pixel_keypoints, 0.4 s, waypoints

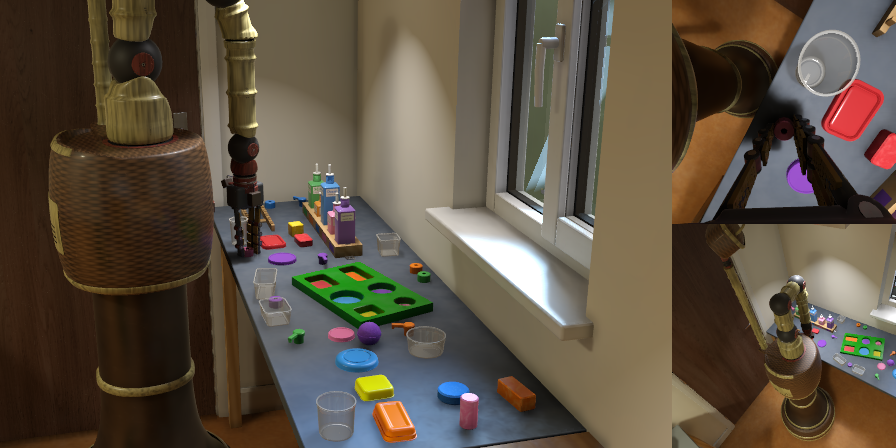R -241 63 2436, 0 95 32, 70 -23 68, 31. Camera 1633, 0 -95 -32

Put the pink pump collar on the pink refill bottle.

R413447496410514497420507496
